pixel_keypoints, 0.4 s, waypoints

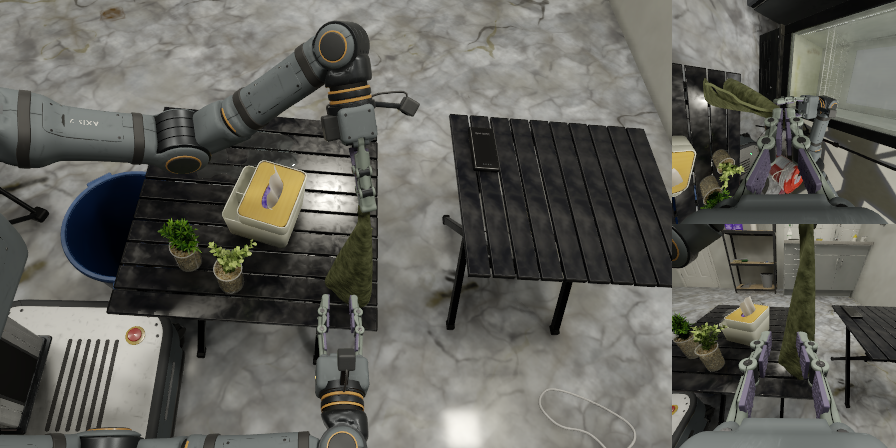R 6 140 810, -2 -78 63, 100 4 8, 34. L 47 -38 755, 17 94 29, 15 26 -95, 2. Camera 1470, 8 -49 -87

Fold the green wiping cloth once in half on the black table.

R505727500 L517347497531464502528460496
